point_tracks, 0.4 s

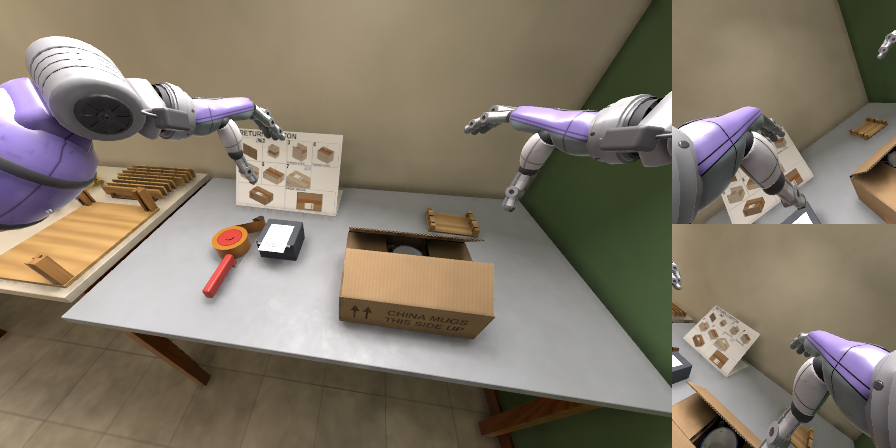R 248 -95 375, -23 41 88, -12 -91 40, 96, tips 15 -31 112, 21 124 112, 4 124 114, -12 125 110. L -131 -128 413, 32 46 83, -35 87 -35, 89, tips 15 5 124, 21 -99 126, 4 -99 125, -12 -100 122. Base. Head 7 41. Camera 1339, 0 -75 -66
0: (564.2, 102.4, 0.269)
1: (497.2, 196.0, 0.352)
2: (470.6, 139.7, 0.398)
3: (0.015, -0.031, 0.112)
4: (0.021, 0.124, 0.112)
5: (0.004, 0.124, 0.114)
6: (-0.012, 0.125, 0.110)
10: (214.4, 92.1, 0.314)
11: (249.8, 177.4, 0.394)
12: (277.3, 132.2, 0.432)
13: (0.015, 0.005, 0.124)
14: (0.021, -0.099, 0.126)
15: (0.004, -0.099, 0.125)
16: (-0.012, -0.100, 0.122)
base: (0.000, 0.000, 0.000)
head: (0.131, 0.720)

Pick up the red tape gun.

0: (563.8, 102.6, 0.270)
1: (497.0, 196.1, 0.352)
2: (470.4, 139.9, 0.398)
4: (0.021, 0.123, 0.112)
6: (-0.012, 0.125, 0.109)
10: (214.6, 92.3, 0.314)
11: (249.9, 177.5, 0.394)
12: (277.4, 132.3, 0.432)
15: (0.004, -0.099, 0.126)
base: (0.012, 0.023, 0.036)
